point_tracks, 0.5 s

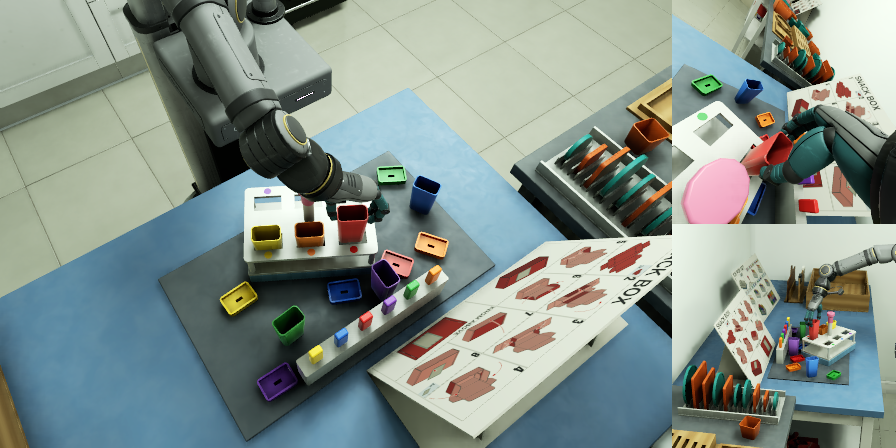R 28 -15 727, -2 50 86, 100 -6 6, 42, tips 13 9 105, 18 64 105, 3 64 106. Base. Camera 785, 2 -50 -87
0: (358.2, 165.6, 0.623)
1: (333.1, 214.1, 0.725)
2: (373.3, 211.9, 0.728)
3: (0.013, 0.009, 0.105)
4: (0.018, 0.064, 0.105)
5: (0.003, 0.064, 0.106)
base: (0.000, 0.000, 0.000)

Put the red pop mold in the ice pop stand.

0: (358.1, 180.5, 0.659)
1: (338.5, 225.7, 0.760)
2: (366.5, 224.2, 0.763)
3: (0.014, 0.021, 0.104)
4: (0.018, 0.056, 0.104)
5: (0.003, 0.059, 0.104)
